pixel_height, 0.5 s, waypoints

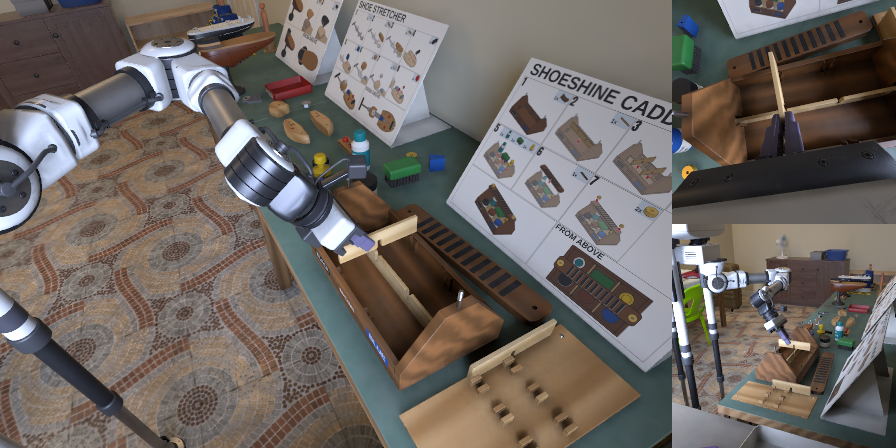R 6 422 437, 53 81 26, 44 0 -90, 5. Base. Camera 514, -6 66 75, 100 9 0

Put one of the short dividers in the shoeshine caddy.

R362245080500501500495 B500500500
